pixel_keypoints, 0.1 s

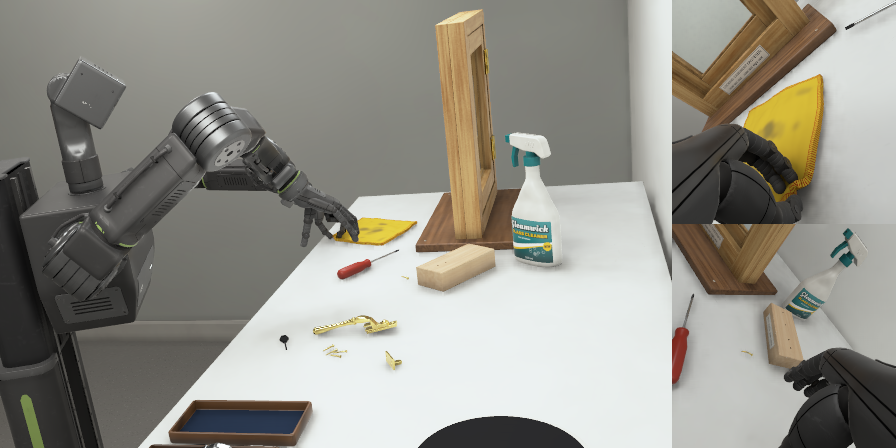R -14 28 1571, 13 95 28, 99 -15 4, 81, tips 13 -10 103, 18 89 104, 3 90 105, -11 90 102, -24 88 86. L -6 27 1981, 20 91 35, -98 21 1, 10, tips 13 -31 102, 20 -53 104, 5 -54 103, -8 -34 51, -17 -33 46. Camera 1464, -13 -95 -29

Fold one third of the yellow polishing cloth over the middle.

R484433500467526500517514500 L489448500494515500502513500t500497500i499504500m500503500r500500499l500500498
